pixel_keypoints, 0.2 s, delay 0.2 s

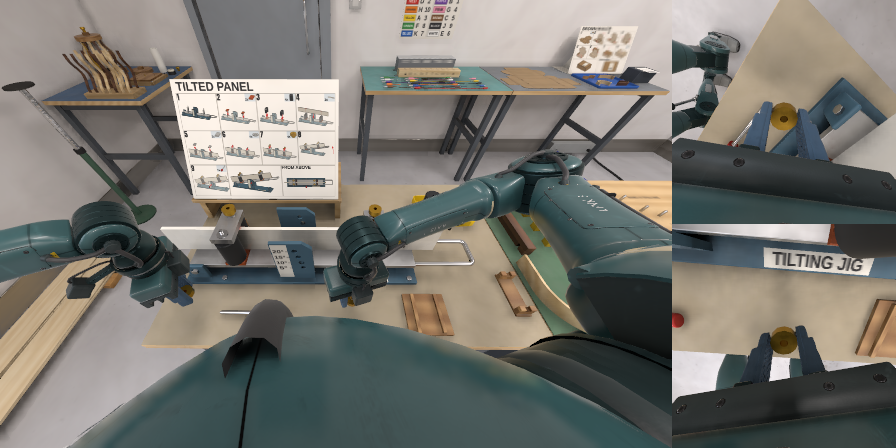R 35 163 489, -1 66 75, 96 -21 20, 29. L -314 142 466, 0 65 76, -41 -70 59, 29. Base. Head -15 49. Camera 546, 0 -66 -75

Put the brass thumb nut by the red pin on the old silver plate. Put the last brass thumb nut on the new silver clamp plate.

R523535367509593389526581398 L296508380329563382348571427 B500500500
